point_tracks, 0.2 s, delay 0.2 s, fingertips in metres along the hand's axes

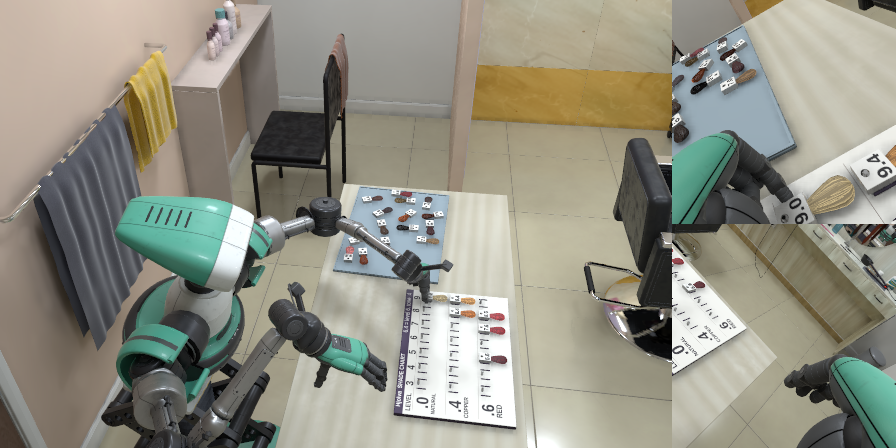R 25 300 1285, 3 79 61, 99 -9 6, 96, tips 15 -12 123, 21 106 124, 4 106 125, -13 107 122, -28 104 102. L 260 201 1907, 23 81 55, -18 59 -79, 13, tips 15 -26 124, 15 -63 125, 6 -45 62, -10 -43 55, -22 -42 50. Base. Camera 2191, -2 -79 -61
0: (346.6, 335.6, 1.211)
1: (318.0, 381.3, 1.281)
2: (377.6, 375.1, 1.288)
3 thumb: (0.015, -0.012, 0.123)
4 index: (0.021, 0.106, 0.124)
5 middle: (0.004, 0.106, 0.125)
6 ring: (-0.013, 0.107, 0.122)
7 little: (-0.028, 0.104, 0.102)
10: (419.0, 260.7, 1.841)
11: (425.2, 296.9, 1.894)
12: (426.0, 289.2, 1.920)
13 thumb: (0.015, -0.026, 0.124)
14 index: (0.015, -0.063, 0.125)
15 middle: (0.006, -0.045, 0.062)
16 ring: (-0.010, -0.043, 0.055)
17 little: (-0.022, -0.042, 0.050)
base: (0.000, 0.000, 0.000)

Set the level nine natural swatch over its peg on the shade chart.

0: (346.7, 335.5, 1.211)
1: (318.1, 381.2, 1.281)
2: (377.7, 375.0, 1.288)
10: (418.9, 261.2, 1.842)
11: (424.9, 298.1, 1.892)
12: (425.9, 289.1, 1.923)
13 thumb: (0.015, -0.021, 0.125)
14 index: (0.016, -0.069, 0.125)
15 middle: (0.006, -0.045, 0.063)
16 ring: (-0.010, -0.043, 0.056)
17 little: (-0.021, -0.041, 0.051)
